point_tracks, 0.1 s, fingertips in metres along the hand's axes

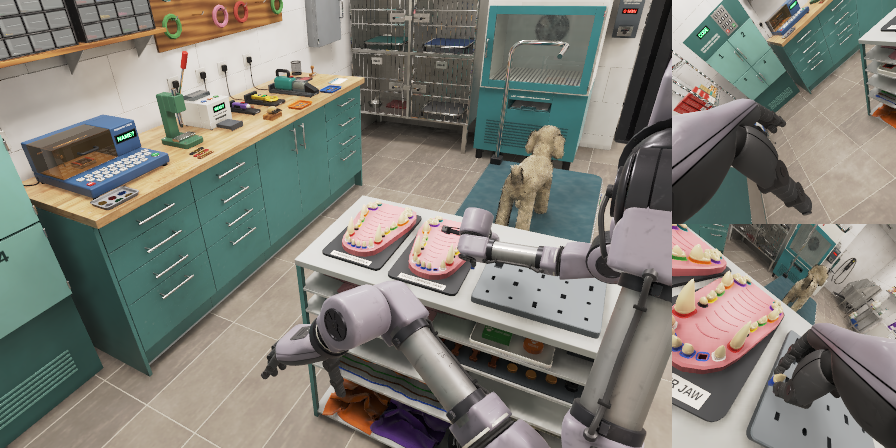R 409 107 1355, 6 84 54, 51 -50 71, 1, tips 14 34 124, 21 55 125, 5 45 63, -12 43 56, -28 40 51. L -41 257 786, 5 85 52, 81 27 -52, 96, tips 15 12 123, 26 -105 124, 5 -106 125, -16 -106 122, -40 -102 103. Base. Camera 922, -5 -85 -52
0: (478.2, 225.5, 1.290)
1: (472.8, 261.4, 1.348)
2: (474.9, 257.4, 1.363)
3 thumb: (0.014, 0.034, 0.124)
4 index: (0.021, 0.055, 0.125)
5 middle: (0.005, 0.045, 0.063)
6 ring: (-0.012, 0.043, 0.056)
7 little: (-0.028, 0.040, 0.051)
10: (304.9, 321.3, 0.724)
11: (338.6, 388.9, 0.755)
12: (285.3, 359.1, 0.816)
13 thumb: (0.015, 0.012, 0.123)
14 index: (0.026, -0.105, 0.124)
15 middle: (0.005, -0.106, 0.125)
16 ring: (-0.016, -0.106, 0.122)
17 little: (-0.040, -0.102, 0.103)
base: (0.000, 0.000, 0.000)

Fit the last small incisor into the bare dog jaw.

0: (457.7, 221.0, 1.317)
1: (453.0, 256.3, 1.376)
2: (454.8, 252.6, 1.390)
3 thumb: (0.018, 0.050, 0.119)
4 index: (0.020, 0.039, 0.118)
6 ring: (-0.012, 0.042, 0.056)
7 little: (-0.027, 0.040, 0.051)
10: (304.8, 321.2, 0.724)
11: (338.5, 388.9, 0.755)
12: (285.3, 359.1, 0.816)
